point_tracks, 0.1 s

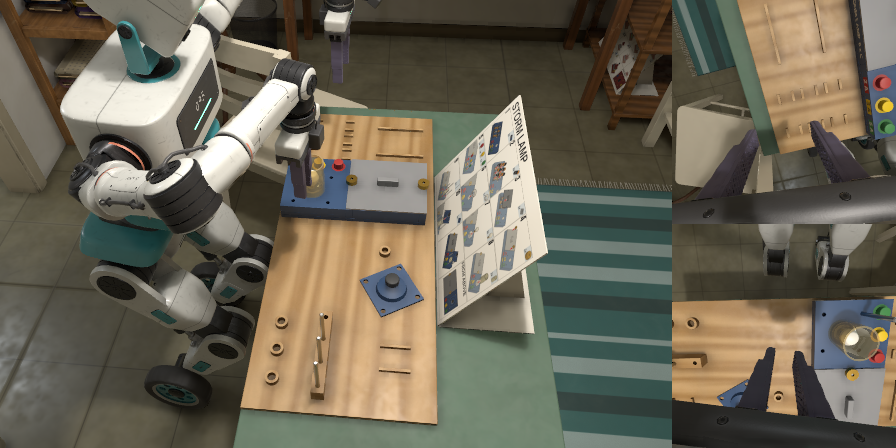R -66 -76 1181, 1 64 77, 26 -75 61, 24. L 12 -383 1442, 2 64 77, -19 76 -63, 71. Base. Camera 1049, -2 -64 -77
0: (298.2, 140.6, 1.089)
1: (298.6, 192.9, 1.167)
2: (305.2, 177.3, 1.195)
10: (339.2, 23.1, 1.350)
11: (336.4, 78.2, 1.413)
12: (343.3, 56.5, 1.470)
base: (0.000, 0.000, 0.000)

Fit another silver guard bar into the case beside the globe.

0: (301.9, 167.6, 1.055)
1: (305.3, 220.0, 1.134)
2: (306.0, 202.8, 1.162)
10: (339.1, 23.0, 1.349)
11: (336.3, 78.2, 1.413)
12: (343.2, 56.4, 1.470)
